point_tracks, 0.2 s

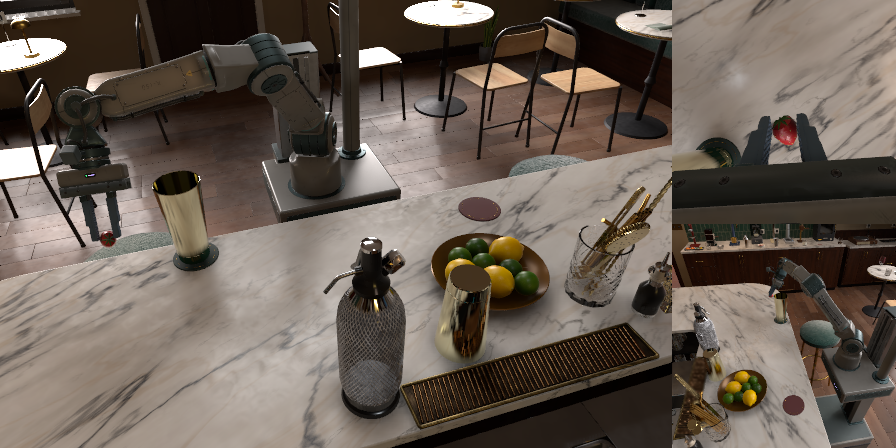R -420 16 955, 14 98 15, -97 16 -17, 26. Camera 706, -4 -80 -60
0: (91.2, 166.4, 0.937)
1: (118.1, 229.7, 0.959)
2: (91.5, 233.9, 0.951)

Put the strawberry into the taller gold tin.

0: (103.0, 143.5, 0.912)
1: (126.2, 210.0, 0.939)
2: (100.3, 211.8, 0.937)
